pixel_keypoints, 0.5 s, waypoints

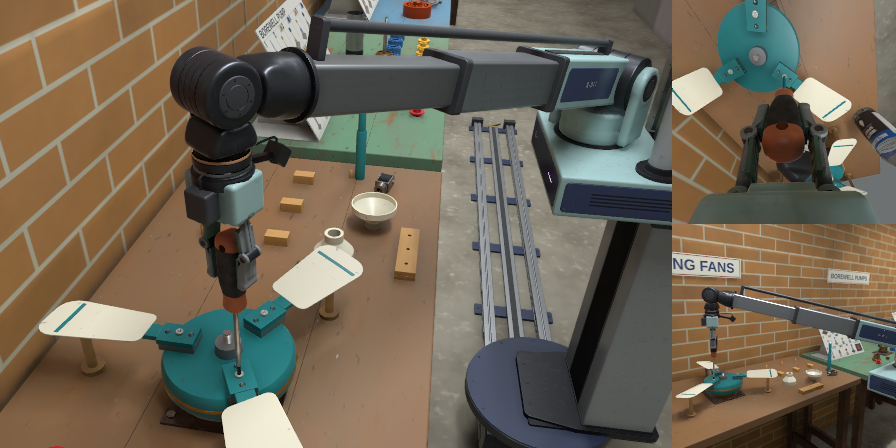R -126 54 741, -2 84 54, 84 31 -44, 34. Base. Camera 1601, 2 -84 -54

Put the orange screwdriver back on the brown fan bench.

R398403478391529477421547483 B500499500
